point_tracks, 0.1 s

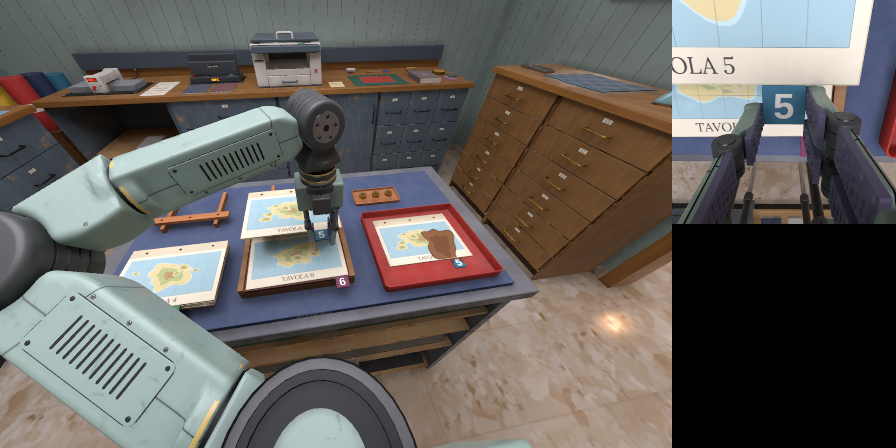R -32 22 499, 0 70 71, 99 -11 11, 29. Base. Camera 1350, 0 -71 -71
0: (318.0, 189.0, 0.414)
1: (309.7, 234.0, 0.496)
2: (331.7, 231.5, 0.502)
base: (0.000, 0.000, 0.000)

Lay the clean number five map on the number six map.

0: (321.2, 207.2, 0.380)
1: (314.0, 252.4, 0.462)
2: (333.2, 250.0, 0.467)
